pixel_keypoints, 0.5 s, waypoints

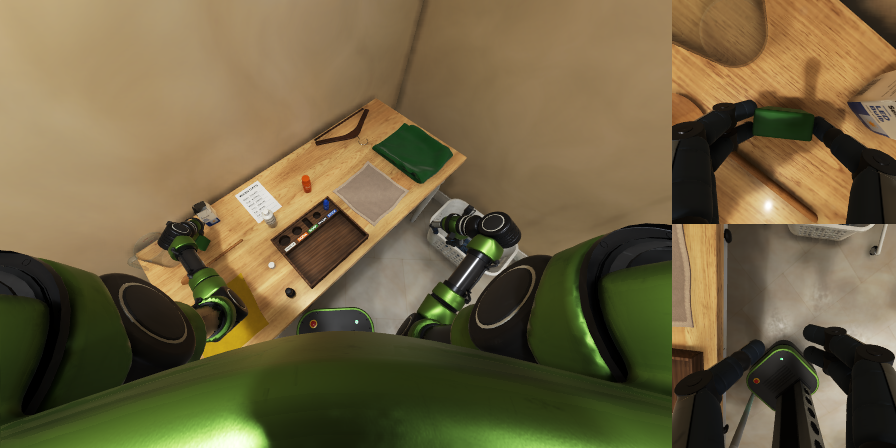R 385 41 802, 12 28 95, 82 52 -25, 36, tips 0 -27 145, 12 26 146, -12 26 146. L -596 64 959, -37 37 85, 23 -86 47, 49, tips 0 33 145, 12 -33 146, -12 -33 146. Base. Camera 970, 0 -44 -90

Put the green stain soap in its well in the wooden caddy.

R619502500597509501615523498t500499500i500500500m500501500 L353501460363507463355524471t500486497i500511498m500513498 B500500500
